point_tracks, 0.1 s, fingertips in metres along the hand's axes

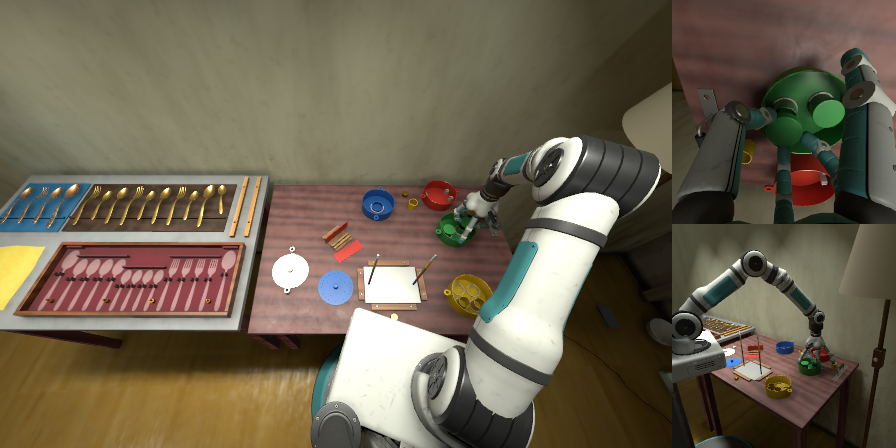R 491 -11 927, 0 54 84, -65 -64 41, 41, tips 0 -28 147, 95 -31 142, 17 23 146, -17 23 147, -95 -30 142. Base. Camera 847, 0 -54 -84
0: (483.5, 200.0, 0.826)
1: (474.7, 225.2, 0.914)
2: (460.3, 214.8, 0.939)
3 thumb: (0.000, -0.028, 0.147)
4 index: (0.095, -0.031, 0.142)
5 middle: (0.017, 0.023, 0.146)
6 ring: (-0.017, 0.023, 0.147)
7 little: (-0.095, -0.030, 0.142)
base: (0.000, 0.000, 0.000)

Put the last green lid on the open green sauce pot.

0: (481.2, 201.7, 0.835)
1: (471.3, 225.5, 0.926)
2: (460.4, 217.7, 0.945)
3 thumb: (0.000, -0.022, 0.145)
4 index: (0.094, -0.031, 0.143)
5 middle: (0.014, 0.019, 0.145)
6 ring: (-0.014, 0.019, 0.145)
7 little: (-0.094, -0.030, 0.143)
